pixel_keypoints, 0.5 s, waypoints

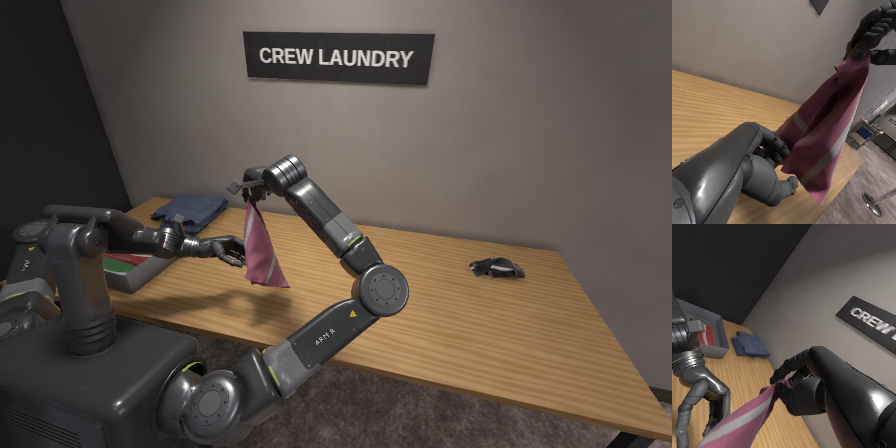R -221 -65 828, -27 58 77, -48 -77 41, 0, tips 19 50 120, 31 56 126, 4 50 123, -12 48 122, -28 50 110. L -266 104 890, 81 54 -22, -49 43 -76, 28, tips 15 -26 124, 21 -68 125, 4 -69 125, -13 -67 122, -28 -69 109. Base. Camera 733, 2 -87 -50

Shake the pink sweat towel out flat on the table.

R421415500t500521488i488480491m501495497r500500500l500501500 L382521487407561490417551483t500496500i500504500m500502500r500504500l501503500 B500500500
